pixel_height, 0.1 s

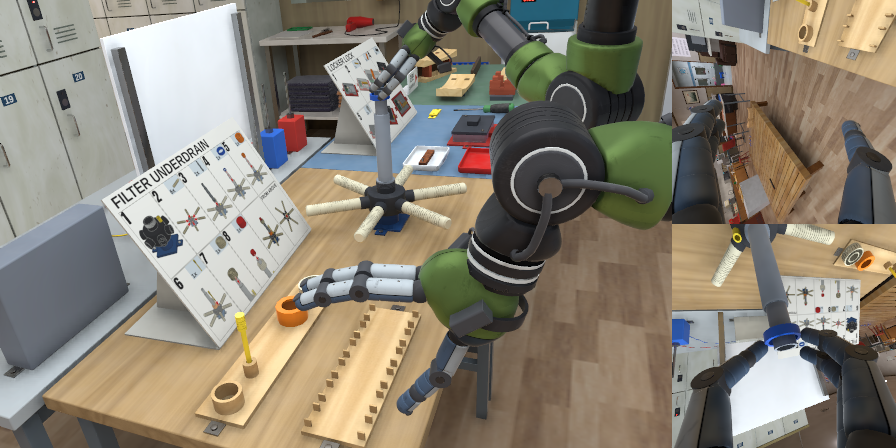R 61 285 1147, -71 69 -11, -1 -16 -99, 35, tips 0 -27 146, 12 26 147, -12 25 147. L -8 344 418, -81 56 17, 55 83 -12, 126, tips 0 75 145, 12 -74 147, -12 -74 147. Base. Camera 590, -4 45 89, 100 10 0

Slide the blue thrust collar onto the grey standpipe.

R380099281500500500497t500501500i500497499m500500500 L362347246i500500500m500500500 B500500500
